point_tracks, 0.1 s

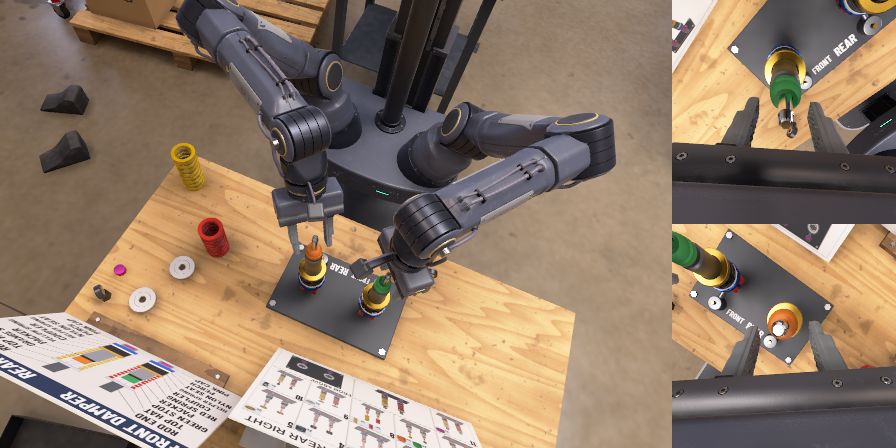R -44 34 762, 3 74 67, -95 23 -20, 49. L 104 102 763, -8 45 89, -32 -86 40, 49. Base. Camera 916, 8 -45 -89
0: (305.9, 189.1, 0.681)
1: (329.3, 237.1, 0.769)
2: (292.5, 246.0, 0.755)
10: (407.1, 253.9, 0.657)
11: (384.7, 262.0, 0.777)
12: (399.1, 296.6, 0.750)
base: (0.000, 0.000, 0.000)

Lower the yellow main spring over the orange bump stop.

0: (291.6, 167.0, 0.693)
1: (316.7, 216.1, 0.781)
2: (280.6, 225.3, 0.767)
10: (429.1, 245.9, 0.673)
11: (405.3, 254.6, 0.795)
12: (417.1, 289.0, 0.766)
